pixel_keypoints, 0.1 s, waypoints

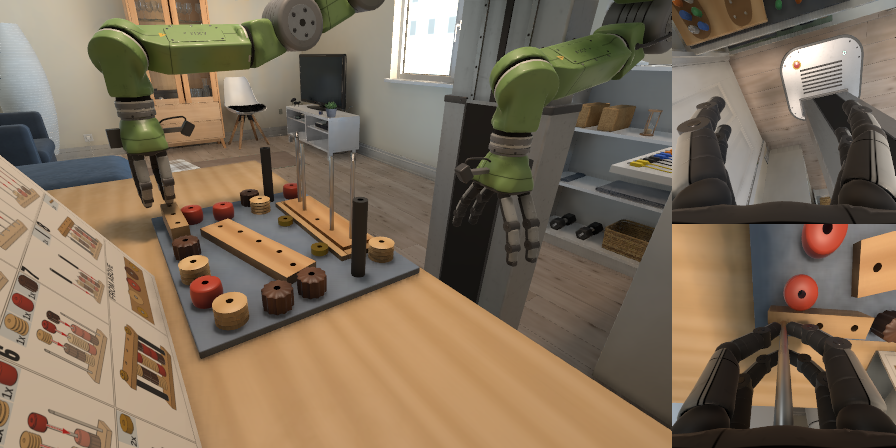R -343 -50 678, 0 90 43, 60 34 -72, 3, tips 18 -9 147, 18 10 147, -18 5 146, -18 -6 146. L 273 21 625, 0 90 43, -28 -41 87, 126, tips 18 74 147, 18 -74 147, -18 -74 147, -18 74 147. Base. Camera 1095, 0 -90 -43

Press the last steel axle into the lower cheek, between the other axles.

R301308457315410457318413463t500509496i500486494m500490495r500510495 L666418500628492499684546501 B501500500
